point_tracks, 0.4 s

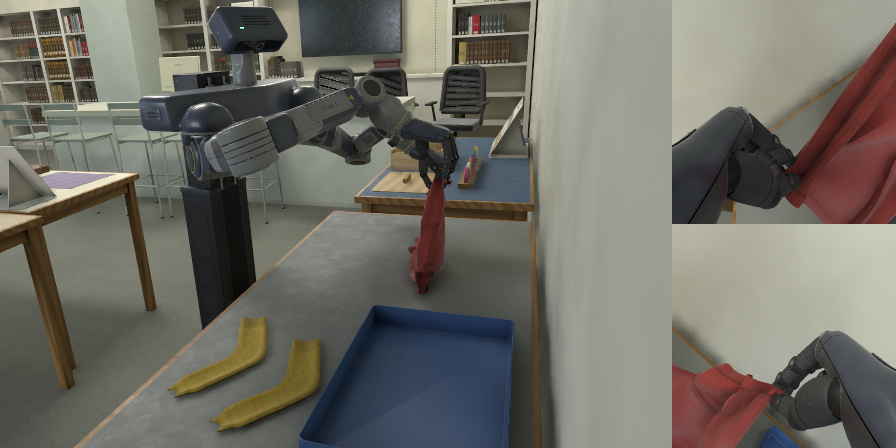R 236 -115 1156, 31 91 28, 94 -27 -20, 0, tips 15 39 124, 21 50 125, 7 50 126, -12 47 122, -28 49 109. L 294 -103 1535, 18 94 28, -94 8 34, 2, tips 15 -35 125, 22 -51 126, 2 -51 126, -13 -47 121, -27 -49 109. Base. Camera 599, -5 -94 -32
0: (427.7, 118.3, 1.122)
1: (437.7, 172.2, 1.158)
2: (446.6, 169.6, 1.154)
3: (0.015, 0.039, 0.124)
4: (0.021, 0.050, 0.125)
5: (0.007, 0.050, 0.126)
6: (-0.012, 0.047, 0.122)
7: (-0.028, 0.049, 0.109)
10: (430.2, 147.3, 1.502)
11: (431.9, 188.1, 1.539)
12: (439.4, 187.3, 1.532)
13: (0.015, -0.035, 0.125)
14: (0.022, -0.051, 0.126)
15: (0.002, -0.051, 0.126)
16: (-0.013, -0.047, 0.121)
17: (-0.027, -0.049, 0.109)
base: (0.000, 0.000, 0.000)

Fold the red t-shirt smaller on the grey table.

0: (415.4, 100.6, 1.112)
1: (429.0, 154.8, 1.145)
2: (437.9, 151.7, 1.140)
3: (0.019, 0.070, 0.108)
4: (0.019, 0.032, 0.116)
5: (0.005, 0.040, 0.121)
10: (423.0, 128.6, 1.496)
11: (427.2, 169.8, 1.531)
12: (434.0, 168.7, 1.524)
13: (0.019, -0.071, 0.108)
14: (0.019, -0.031, 0.116)
15: (0.005, -0.039, 0.120)
